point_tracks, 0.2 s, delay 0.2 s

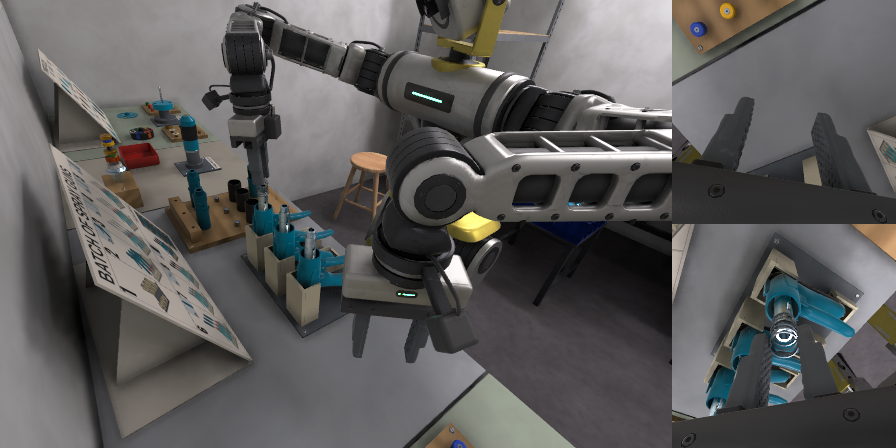R -146 -95 645, 0 84 55, 14 -54 83, 22. L 54 136 370, -8 83 56, -100 -10 0, 48. Base. Camera 497, 8 -83 -56
0: (251.4, 110.5, 0.579)
1: (256.0, 178.5, 0.627)
2: (263.1, 169.4, 0.662)
10: (405.6, 263.4, 0.303)
11: (353.6, 342.4, 0.370)
12: (414.3, 348.5, 0.370)
base: (0.000, 0.000, 0.000)

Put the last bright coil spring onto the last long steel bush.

0: (253.6, 111.4, 0.579)
1: (257.5, 178.0, 0.632)
2: (262.9, 171.0, 0.659)
10: (405.6, 263.4, 0.303)
11: (353.7, 342.4, 0.370)
12: (414.4, 348.5, 0.370)
